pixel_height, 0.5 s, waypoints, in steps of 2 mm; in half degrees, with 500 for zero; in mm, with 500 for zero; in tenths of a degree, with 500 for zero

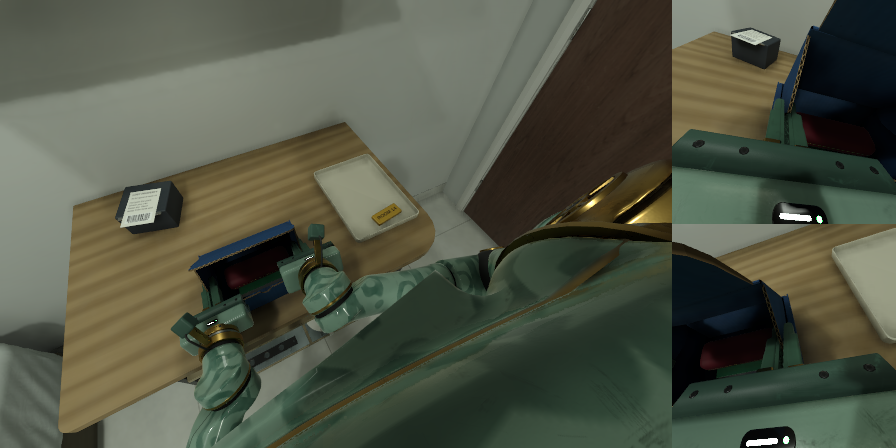R -84 504 298, -39 51 77, 90 2 44, 2. L -255 513 212, -46 23 86, 88 -2 48, 2. Base. Camera 1403, 0 82 58, 100 0 0

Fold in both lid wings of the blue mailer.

R297245449501500500515 L209284445500499500501
